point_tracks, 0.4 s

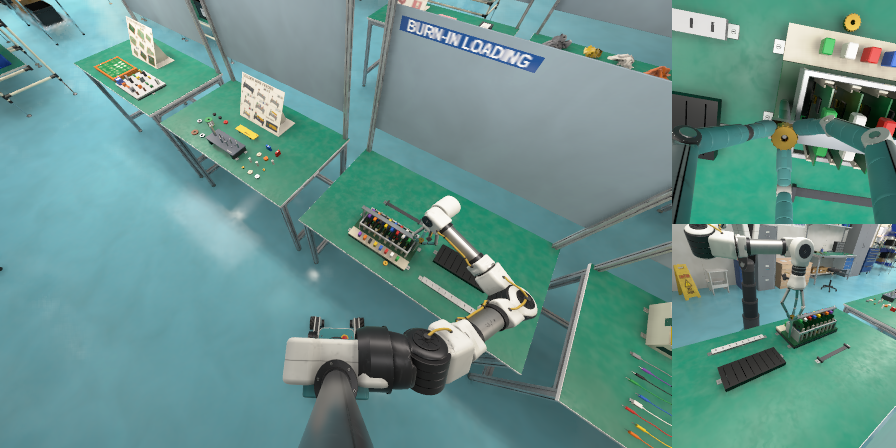R 419 80 1123, 1 48 88, -55 -73 40, 19, tips 0 -15 199, 13 8 199, -14 8 200. Base. Camera 1197, -1 -47 -88
0: (429.1, 228.0, 1.017)
1: (423.2, 242.2, 1.115)
2: (417.7, 236.2, 1.131)
3: (0.000, -0.015, 0.199)
4: (0.013, 0.008, 0.199)
5: (-0.014, 0.008, 0.200)
base: (0.000, 0.000, 0.000)

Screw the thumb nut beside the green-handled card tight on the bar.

0: (429.2, 228.0, 1.017)
1: (419.7, 241.2, 1.117)
2: (421.2, 237.2, 1.127)
3: (0.000, 0.001, 0.194)
4: (-0.006, -0.002, 0.191)
5: (0.007, -0.006, 0.190)
